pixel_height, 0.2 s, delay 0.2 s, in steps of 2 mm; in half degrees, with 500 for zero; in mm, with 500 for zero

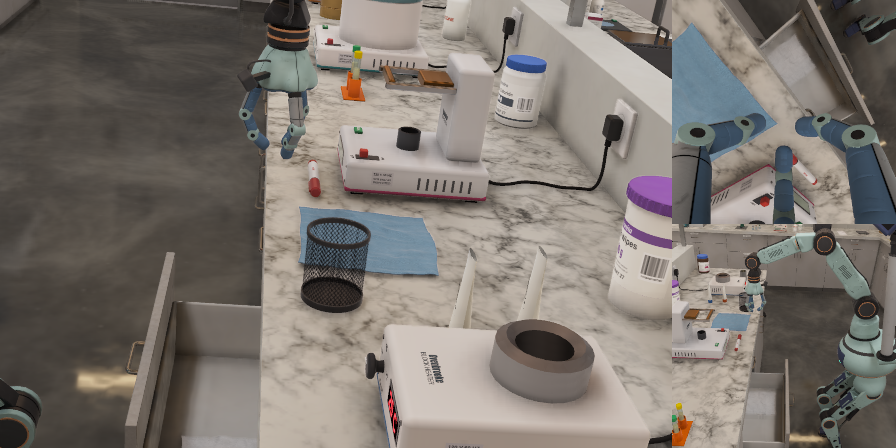R -38 465 1307, -1 100 2, -46 -2 89, 31, tips 0 -28 145, 18 10 144, -18 10 144. Camera 1488, 4 41 91, 99 -10 0

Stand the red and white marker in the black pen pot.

R303141499501490499508t500501502i506504503m494504503
